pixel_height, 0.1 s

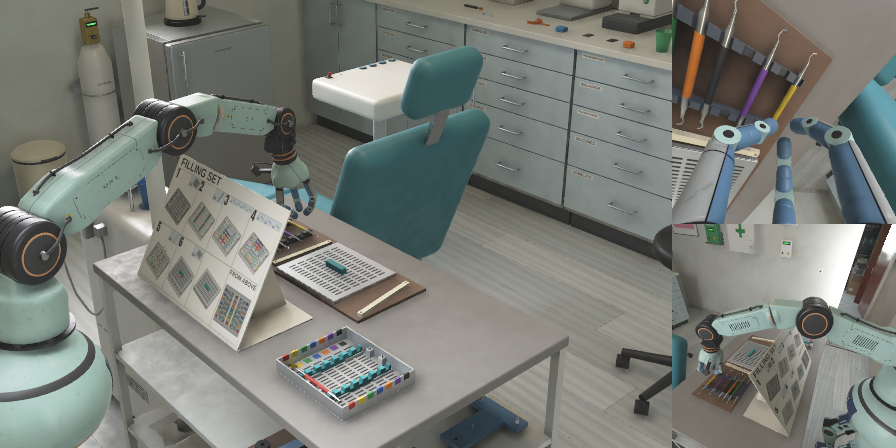R -119 946 2011, 17 97 14, 75 -23 63, 17, tips 0 -17 147, 14 8 147, -14 8 147. Base. Camera 1015, -1 44 90, 100 3 0

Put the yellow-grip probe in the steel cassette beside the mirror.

R298211059500500501501t500500500i500500500m500500500 B500500500
